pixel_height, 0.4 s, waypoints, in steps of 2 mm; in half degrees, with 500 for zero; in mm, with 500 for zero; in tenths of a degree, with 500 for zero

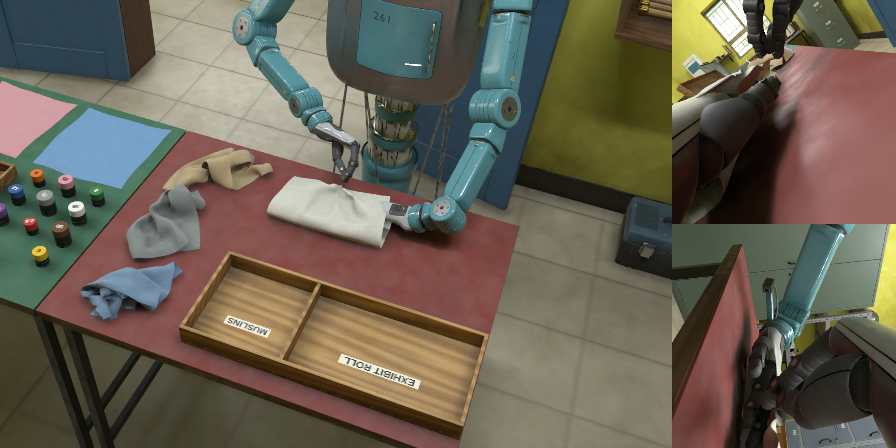R 93 1217 1386, 3 64 -77, 85 -42 -32, 0, tips 14 56 119, 22 46 124, 3 51 125. L 166 1307 1302, -36 91 21, 88 40 -25, 28, tips 56 -104 74, 27 -141 100, 4 -153 102. Base. Camera 2025, 4 70 71, 100 -6 0

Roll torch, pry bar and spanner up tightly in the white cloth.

R343175405t498487503i504506502m499503501 L375229359500500500499t500499500i500497495m499500499 B500500500
